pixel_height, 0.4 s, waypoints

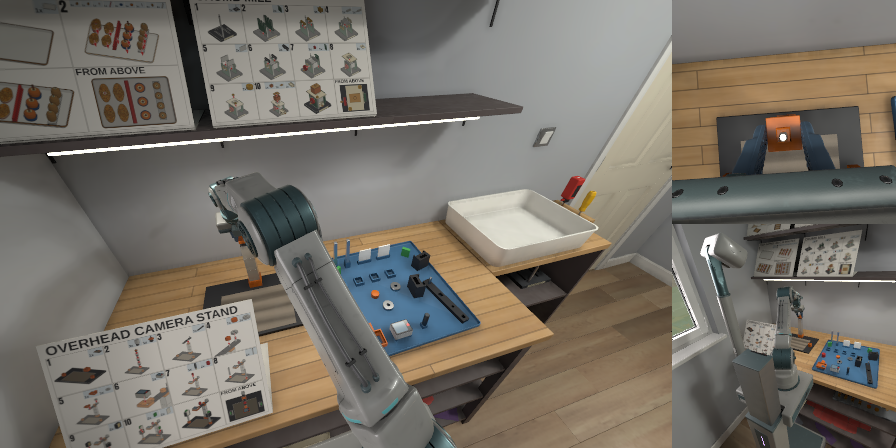R -301 537 665, -11 93 36, 96 0 28, 35. Base. Camera 775, 0 59 81, 100 0 0

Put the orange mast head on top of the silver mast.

R243237229500500500465 B500500500
